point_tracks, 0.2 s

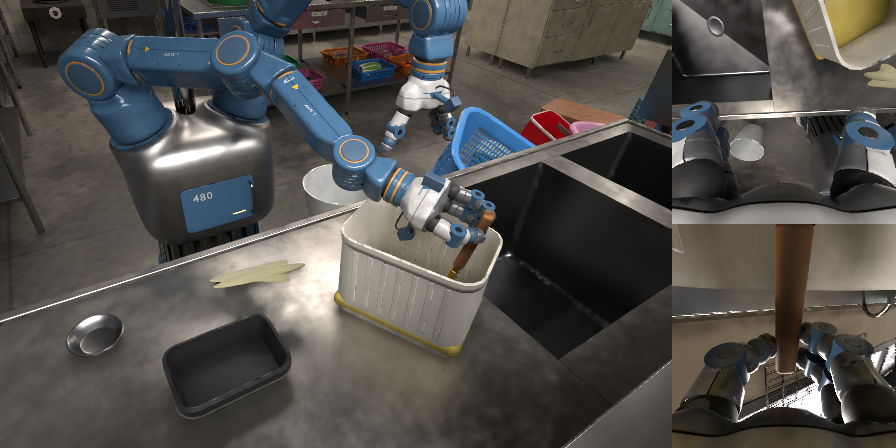R 212 4 665, 85 48 -23, 49 -54 68, 15, tips 0 -17 115, 15 21 117, -15 22 117. L 156 -172 839, -4 80 60, -85 28 -44, 115, tips 0 72 116, 15 -71 117, -15 -71 117. Camera 623, 4 -80 -60
0: (404.2, 189.9, 0.693)
1: (470.1, 232.3, 0.653)
2: (476.4, 219.7, 0.677)
3: (0.000, -0.017, 0.115)
4: (0.015, 0.021, 0.117)
5: (-0.015, 0.022, 0.117)
10: (426.4, 71.7, 0.767)
11: (388.0, 141.1, 0.809)
12: (441.7, 127.7, 0.868)
13: (0.000, 0.072, 0.116)
14: (0.015, -0.071, 0.117)
15: (-0.015, -0.071, 0.117)

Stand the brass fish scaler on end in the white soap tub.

0: (406.8, 201.8, 0.706)
1: (473.4, 240.5, 0.672)
2: (476.8, 233.0, 0.686)
3: (0.000, 0.002, 0.101)
4: (0.015, 0.003, 0.106)
5: (-0.015, 0.004, 0.107)
10: (426.3, 71.5, 0.767)
11: (387.9, 141.0, 0.809)
12: (441.7, 127.5, 0.868)
